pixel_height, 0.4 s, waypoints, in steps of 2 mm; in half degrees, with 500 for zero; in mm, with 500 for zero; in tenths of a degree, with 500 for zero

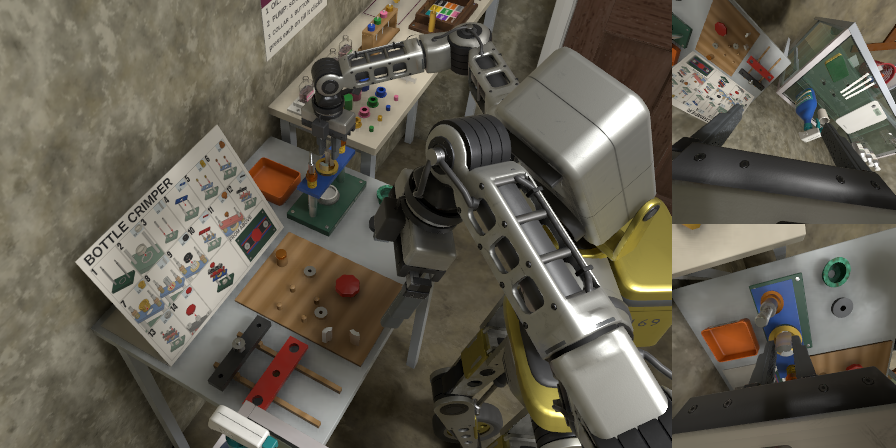R -19 1004 1031, 0 100 0, 87 0 -50, 23. L 59 603 415, -29 96 0, 3 1 -100, 110. Base. Camera 1953, 0 78 63, 100 0 0

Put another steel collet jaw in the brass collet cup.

R328156464500500500489 L387273674 B500500500
